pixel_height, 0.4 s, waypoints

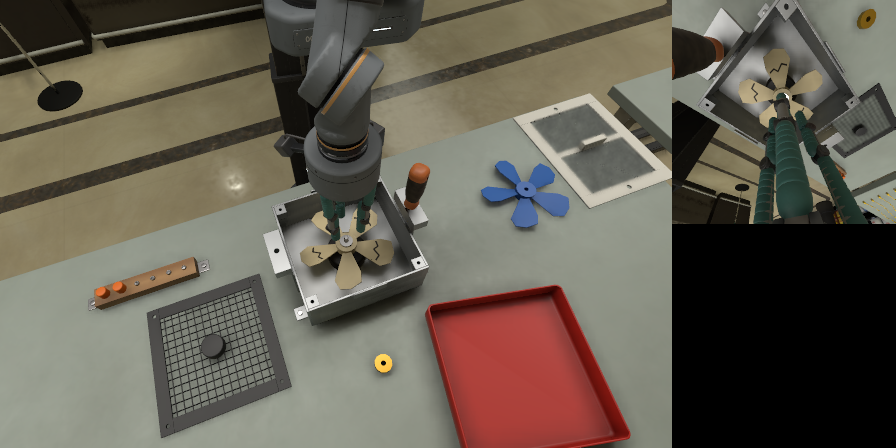R -6 562 327, 0 100 0, 33 0 -95, 36. Base. Camera 687, -4 86 50, 100 4 0

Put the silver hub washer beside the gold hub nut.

R345237071500500500500 B500500500
